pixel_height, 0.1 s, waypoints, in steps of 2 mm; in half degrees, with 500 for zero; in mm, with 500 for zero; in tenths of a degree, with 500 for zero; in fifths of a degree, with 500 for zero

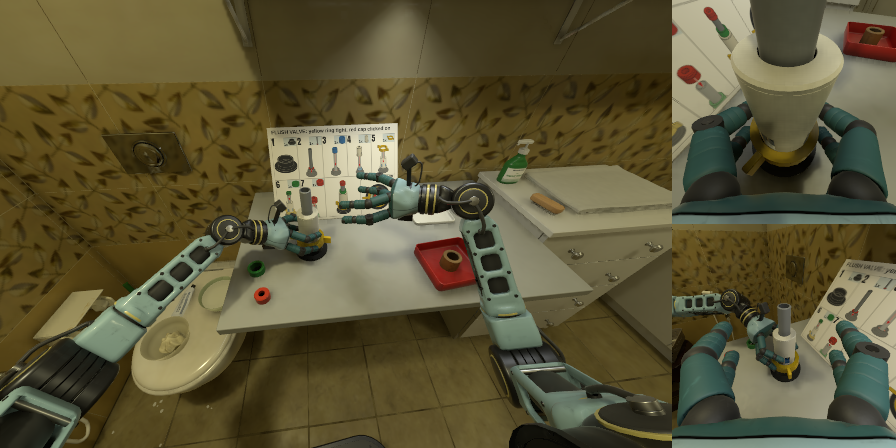R 43 282 412, -93 18 33, 34 0 94, 108, tips 18 -62 131, 19 62 131, -19 62 131, -19 -62 131. L -75 437 456, 77 45 45, 50 1 -87, 43, tips 19 31 131, 19 -28 131, -19 -43 131, -19 44 131. Base. Head -11 41. Camera 1323, 0 66 75, 100 0 0

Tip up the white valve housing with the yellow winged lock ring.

R354195520500500500499t500500500i500500500m500500500r500500500 L308231445500522500485t500484497i499527491m499542489r499457489 B500501500 E503500
